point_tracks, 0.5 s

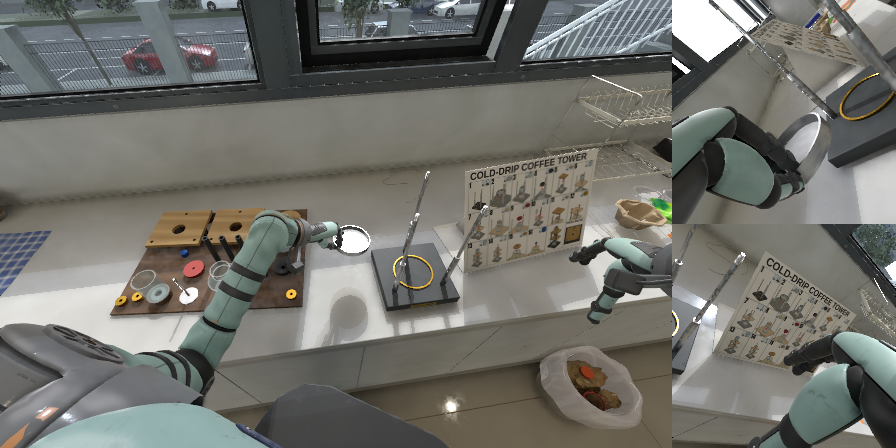R 359 87 369, 2 68 74, 38 -69 62, 81, tips 13 -10 103, 18 89 104, 3 90 105. L 0 56 671, 30 51 81, -80 60 -9, 0, tips 12 -35 104, 17 -43 105, 4 -44 105. Base. Head 22 45. Camera 1455, -2 -68 -74
0: (662.5, 228.0, 0.281)
1: (594.6, 315.6, 0.338)
2: (578.4, 256.6, 0.401)
3: (0.013, -0.010, 0.103)
4: (0.018, 0.089, 0.104)
5: (0.003, 0.090, 0.105)
10: (319.2, 220.7, 0.574)
11: (332.1, 247.0, 0.670)
12: (338.2, 242.4, 0.671)
13: (0.012, -0.035, 0.104)
14: (0.017, -0.043, 0.105)
15: (0.004, -0.044, 0.105)
base: (0.000, 0.000, 0.000)
head: (0.386, 0.781)

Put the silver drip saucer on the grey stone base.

0: (663.0, 228.1, 0.281)
1: (595.0, 315.7, 0.338)
2: (578.7, 256.7, 0.400)
10: (367.3, 236.0, 0.595)
11: (374.0, 260.6, 0.689)
12: (380.5, 256.9, 0.688)
13: (0.015, -0.065, 0.087)
14: (0.015, -0.022, 0.093)
15: (0.004, -0.032, 0.098)
